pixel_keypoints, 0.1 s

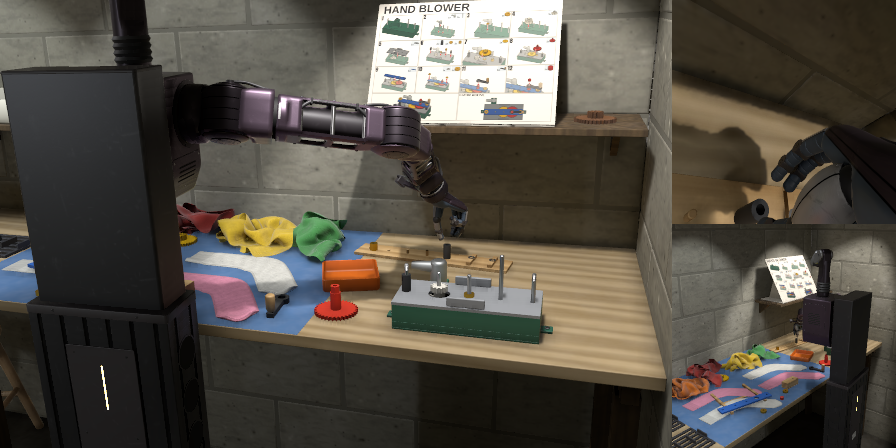R 266 24 1637, 3 96 29, 85 -18 50, 30, tips 12 18 104, 20 61 105, 5 61 105, -9 34 56, -18 33 49. Base. Camera 579, -4 -96 -29

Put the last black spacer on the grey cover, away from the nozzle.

R611440499603516500617511498t500500500i500500500m501500500l499500500 B500500500
